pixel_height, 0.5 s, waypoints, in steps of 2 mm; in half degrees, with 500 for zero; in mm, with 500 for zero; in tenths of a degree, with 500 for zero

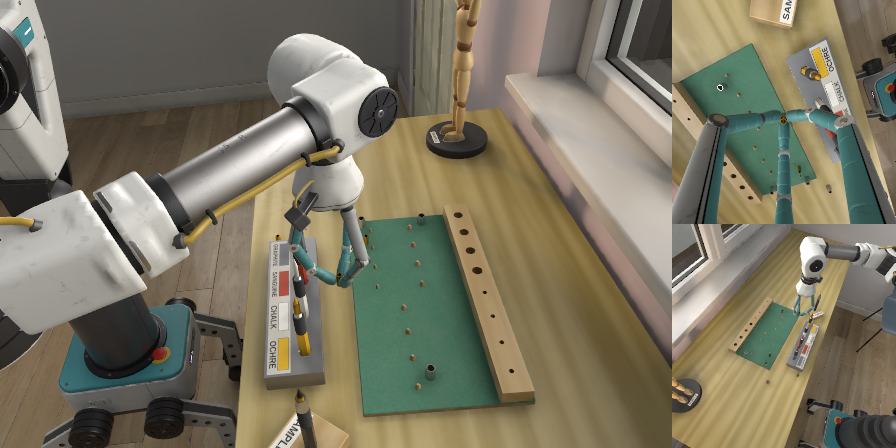R -36 521 496, 1 100 0, -61 1 79, 5, tips 0 -10 199, 8 5 199, -7 4 199. Base. Camera 1411, -5 65 76, 100 8 0

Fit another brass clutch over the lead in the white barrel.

R293247458500500501495t500505498i494495498m506494497 B500500500
